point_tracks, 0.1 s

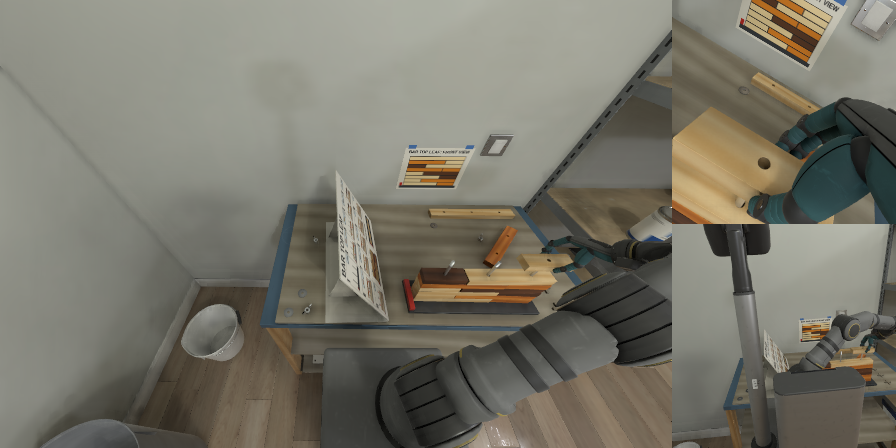R 557 95 579, -34 63 70, 2 -74 67, 34, tips 12 14 104, 18 61 105, 4 62 105. Base. Head 0 47. Camera 713, 0 -68 -73
0: (605.8, 232.3, 0.494)
1: (557.3, 269.2, 0.560)
2: (544.1, 251.3, 0.597)
3: (0.012, 0.014, 0.104)
4: (0.018, 0.061, 0.105)
5: (0.004, 0.062, 0.105)
base: (0.000, 0.000, 0.000)
head: (0.000, 0.819)

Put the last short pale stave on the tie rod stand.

0: (602.5, 235.2, 0.501)
1: (553.1, 268.8, 0.572)
2: (543.7, 255.8, 0.598)
3: (0.014, 0.037, 0.099)
4: (0.018, 0.046, 0.102)
5: (0.004, 0.054, 0.103)
